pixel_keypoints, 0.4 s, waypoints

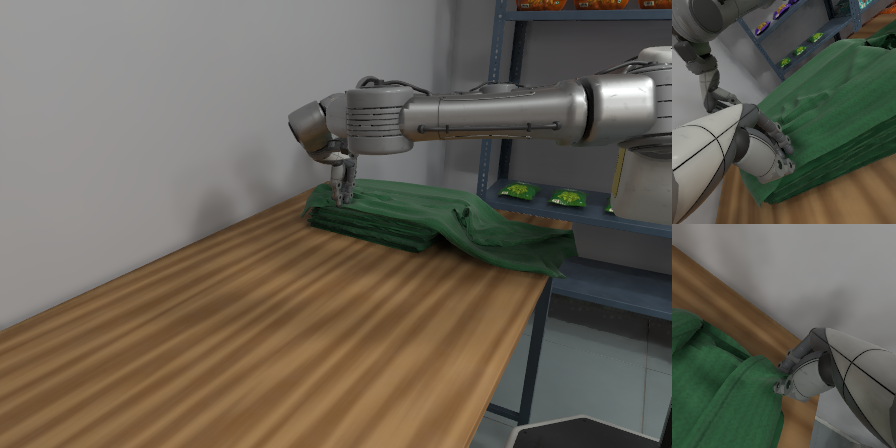R 39 -145 1473, 21 95 24, -83 4 56, 0, tips 17 43 135, 25 59 136, 6 58 136, -11 52 131. L 13 -59 1257, 2 92 39, -49 35 -80, 6, tips 17 -39 135, 25 -61 135, 6 -60 134, -11 -62 132. Base. Camera 475, 0 -93 -36

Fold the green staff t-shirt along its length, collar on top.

R504361500516422499509424502t501513497i500494497m500495498r500500500 L503393501501468498507461503t500500500i499498500m500496502r500499500 B500500500
